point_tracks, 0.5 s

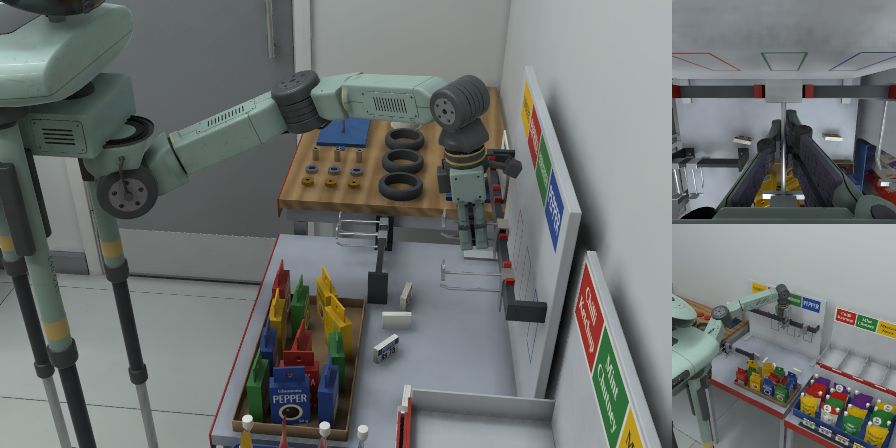R 232 24 1229, 18 84 50, -12 53 -84, 3. Base. Camera 918, 0 -85 -52
0: (466.3, 174.5, 1.168)
1: (472.5, 233.3, 1.239)
2: (473.0, 240.8, 1.219)
base: (0.000, 0.000, 0.000)

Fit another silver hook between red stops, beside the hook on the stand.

0: (465.3, 182.6, 1.176)
1: (471.4, 241.0, 1.245)
2: (471.9, 247.6, 1.228)
